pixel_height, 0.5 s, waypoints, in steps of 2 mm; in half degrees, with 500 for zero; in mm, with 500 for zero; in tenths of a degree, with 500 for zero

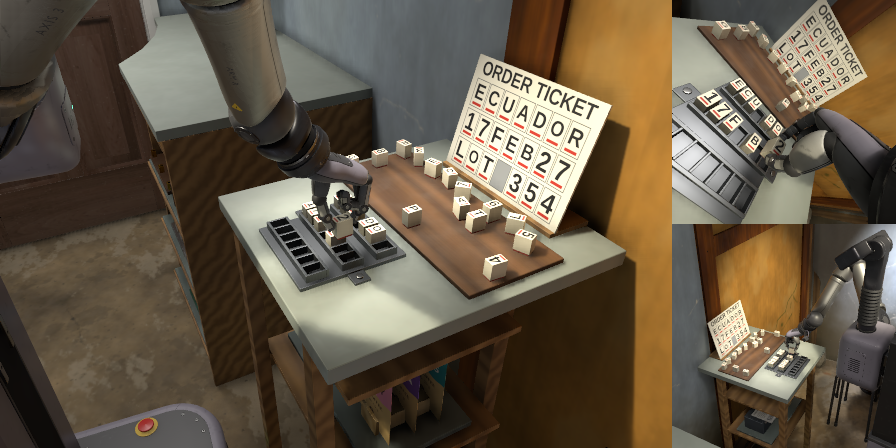R -1 395 602, 1 100 0, 90 -1 44, 11, tips 13 22 105, 13 55 105, 5 37 56, -8 35 50. Base. Camera 1261, -1 55 83, 100 2 0

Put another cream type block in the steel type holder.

R341226427500500500489t500506499i501495499m500500500r500500500 B500500500
